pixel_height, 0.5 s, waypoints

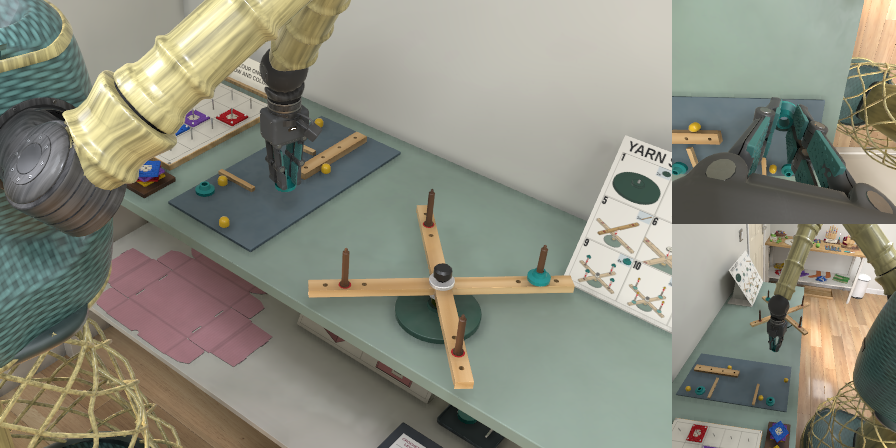R -78 963 1444, 0 100 0, -83 0 -56, 19. Base. Camera 1109, 1 60 80, 100 -2 0

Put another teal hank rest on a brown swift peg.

R320199202499500500482
